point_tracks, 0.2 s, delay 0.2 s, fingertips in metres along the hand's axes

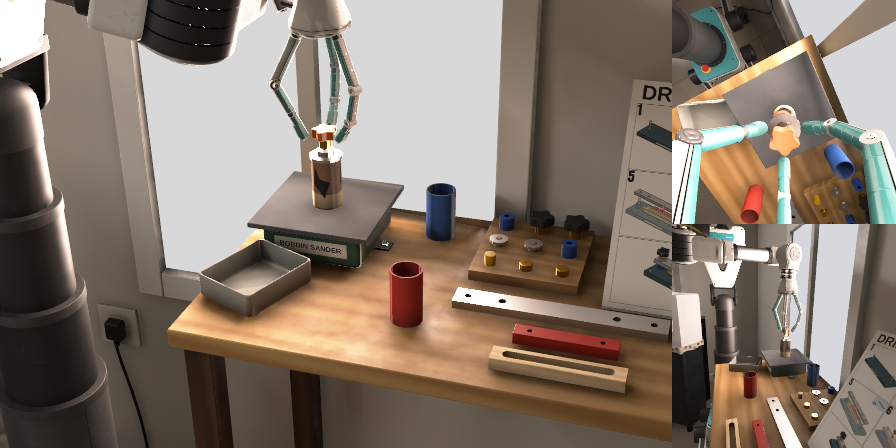R -16 -134 1521, 4 88 46, 97 -14 19, 46, tips 0 -29 200, 25 15 200, -25 15 199. Camera 777, -3 -88 -47
0: (319.9, 46.9, 1.465)
1: (300.8, 131.2, 1.514)
2: (346.1, 125.6, 1.527)
3 thumb: (0.000, -0.029, 0.200)
4 index: (0.025, 0.015, 0.200)
5 middle: (-0.025, 0.015, 0.199)

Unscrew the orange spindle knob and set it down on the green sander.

0: (320.3, 47.3, 1.465)
1: (310.1, 124.9, 1.535)
2: (337.4, 132.5, 1.507)
3 thumb: (0.000, -0.020, 0.200)
4 index: (0.018, 0.011, 0.199)
5 middle: (-0.018, 0.011, 0.199)
